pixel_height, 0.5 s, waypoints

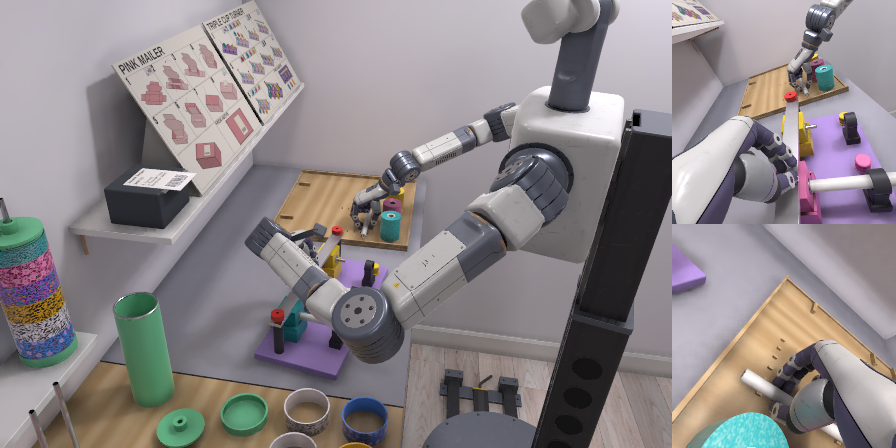R 100 838 1446, 0 100 0, -98 0 18, 14, tips 15 32 125, 24 61 125, 6 61 125, -10 40 66, -22 39 60. L -49 737 1073, 34 93 17, -1 18 -98, 2, tips 16 -39 124, 24 -56 126, 6 -57 125, -10 -41 66, -21 -39 59. Base. Camera 861, 1 50 87, 100 -1 0

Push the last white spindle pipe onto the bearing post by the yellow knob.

R364224021500500500486t501519493i498490496m500491496r500500497l501500498 L311272107499500499518t492517501i500500500m499499502r500500500l501500500 B500500500
